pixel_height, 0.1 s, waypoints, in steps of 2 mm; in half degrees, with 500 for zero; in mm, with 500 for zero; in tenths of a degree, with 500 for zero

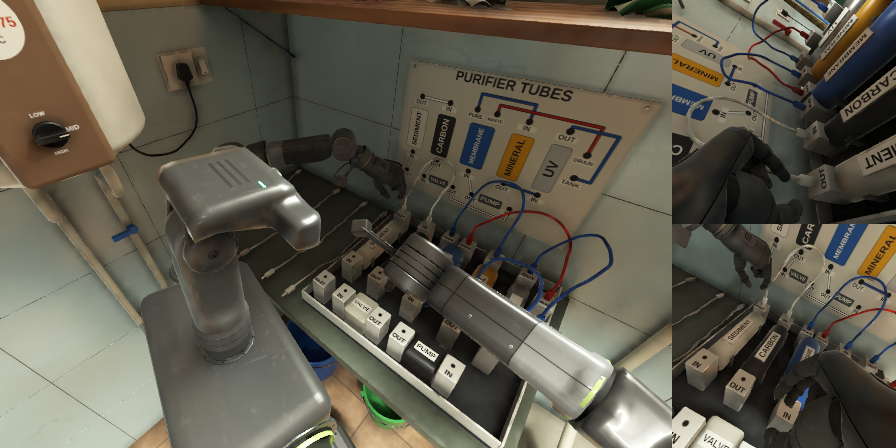R 120 487 397, -21 96 19, 61 -2 79, 30, tips 15 24 125, 24 69 125, 6 70 125, -10 40 66, -21 39 60. L 170 517 738, 32 90 28, -89 18 43, 11, tips 16 -29 125, 15 -65 125, 6 -44 74, -10 -40 66, -21 -39 59. Base. Camera 1569, 0 65 76, 100 0 0

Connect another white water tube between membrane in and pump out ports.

R359253532501501502501t500500499i500500500m500501500r500500499l500500500 L383199489543529493499t501499499i500500500m500500500r500500500l500500500 B500501500
